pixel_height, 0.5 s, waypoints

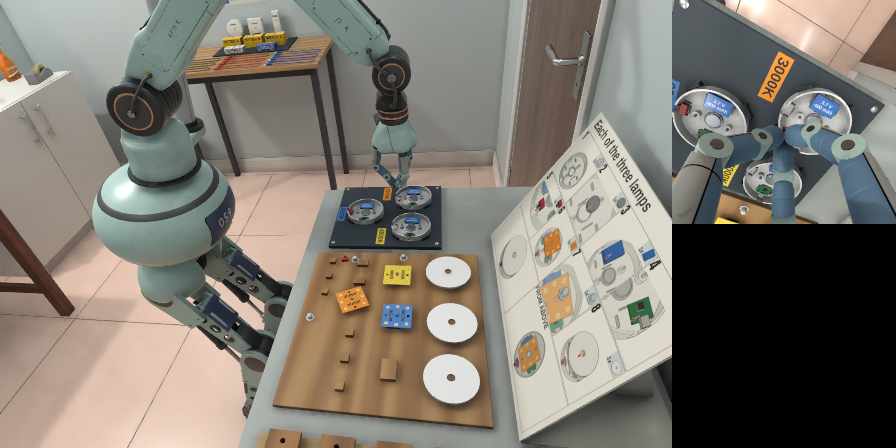R 60 550 840, -1 100 0, 98 1 -22, 3, tips 0 -9 145, 8 4 145, -9 4 145. Base. Camera 617, -9 61 79, 99 14 0

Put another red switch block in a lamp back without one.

R397187045500501499497t500508495i487493492m513493492 B500500500
